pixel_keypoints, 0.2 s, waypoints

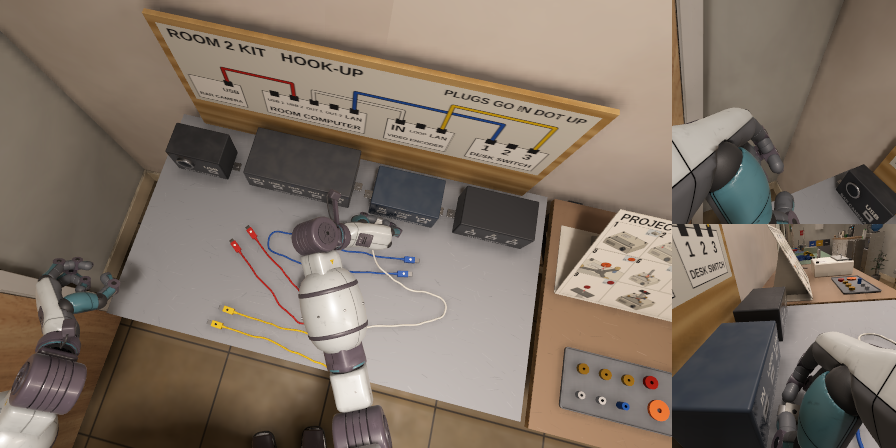R 118 -7 1178, 24 -29 93, 91 40 -11, 5, tips 23 39 134, 26 74 137, 9 56 77. L -478 94 889, 34 -42 84, 89 45 -13, 14, tips 24 -34 134, 26 -82 136, 9 -55 93. Base. Camera 1160, 0 -28 -96

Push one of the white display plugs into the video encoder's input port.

R535522497538499497544502498t502512494i502488493m500500500 L213618500271572500260563499t500500499i500500500m500500500 B500500500
